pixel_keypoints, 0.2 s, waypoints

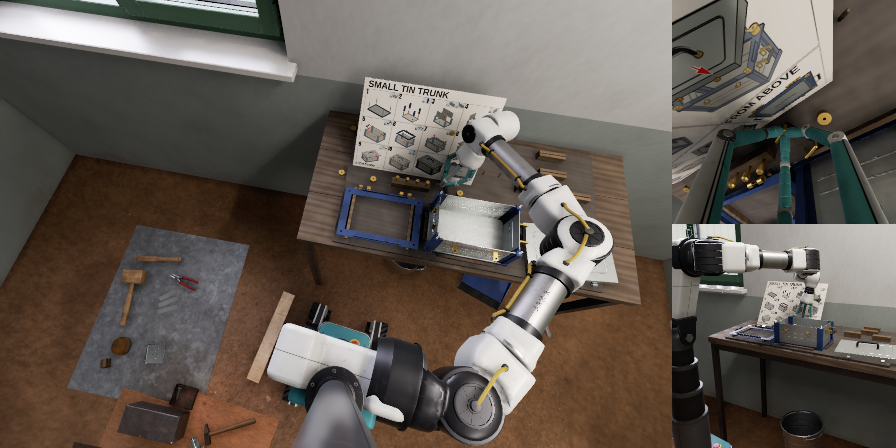R 372 -141 1134, -20 39 90, 20 91 -35, 1, tips 0 -8 199, 4 4 198, -4 5 198. Base. Camera 1050, 0 -36 -93

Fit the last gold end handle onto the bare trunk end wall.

R629399464609423470611435466t500513495i487491494m513490494
